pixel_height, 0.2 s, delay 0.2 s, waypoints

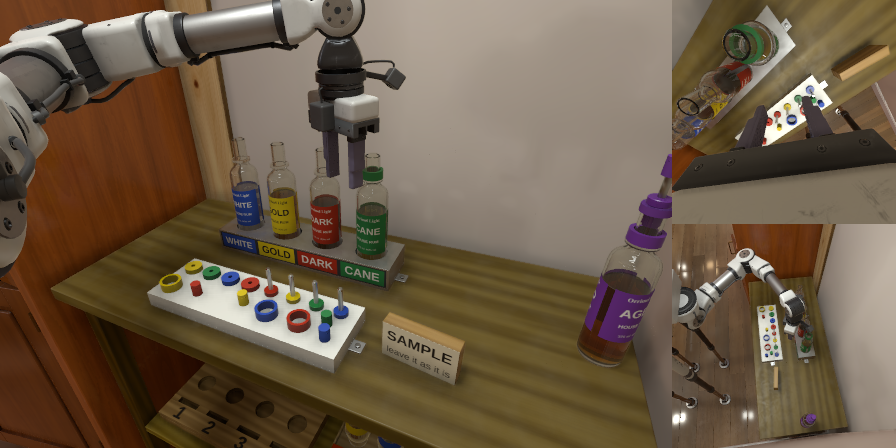R 4 223 564, 0 100 1, 58 1 -81, 49. Base. Camera 457, -2 48 88, 100 4 0

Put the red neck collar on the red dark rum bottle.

R316228170500502501500 B500500500
